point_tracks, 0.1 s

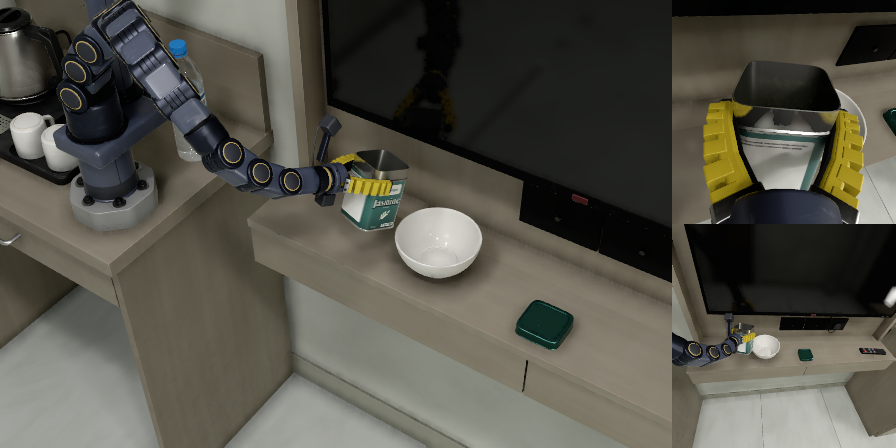R 54 -82 1621, 79 -12 61, 57 50 -65, 64. Camera 1226, -4 -74 -67
0: (309.5, 179.8, 1.548)
1: (352.9, 161.6, 1.648)
2: (383.1, 185.3, 1.594)

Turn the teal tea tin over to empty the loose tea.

0: (319.2, 180.4, 1.526)
1: (370.9, 168.8, 1.617)
2: (395.1, 187.0, 1.561)
